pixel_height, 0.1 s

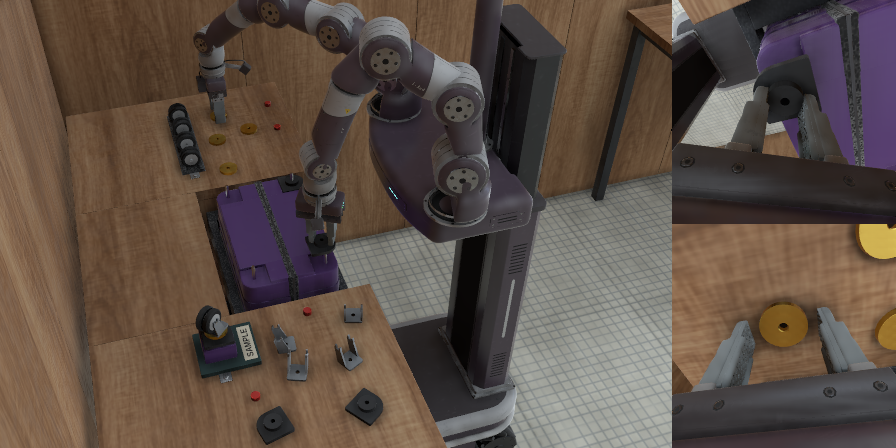R -339 1255 1912, 0 100 0, 29 1 -96, 62. L -42 1182 1313, 1 99 11, -98 -1 22, 31. Base. Camera 1273, -1 66 75, 100 1 0

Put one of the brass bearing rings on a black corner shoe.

R217112014500500500460 L325239085500500500490 B500500500
